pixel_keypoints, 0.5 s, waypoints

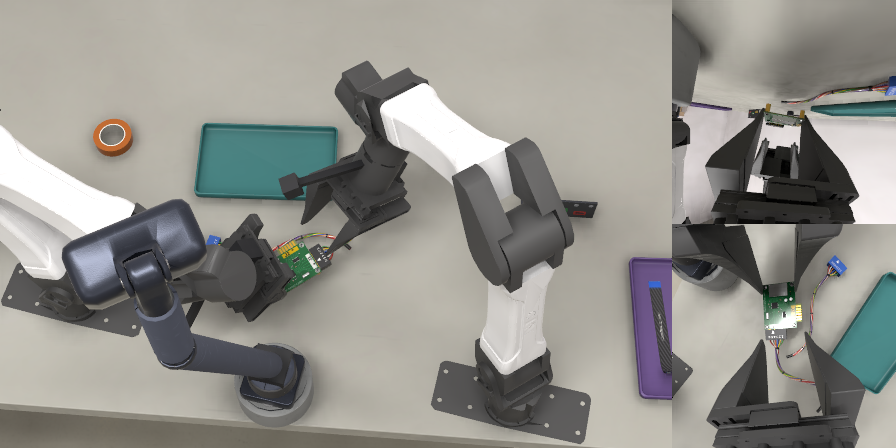R -21 11 1463, -35 62 71, -61 -72 33, 52. L -88 75 1483, 67 -10 74, -50 -79 35, 49. Camera 1396, -2 -46 -89

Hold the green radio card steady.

R515437512499553512466494511 L373625507417585513443632516
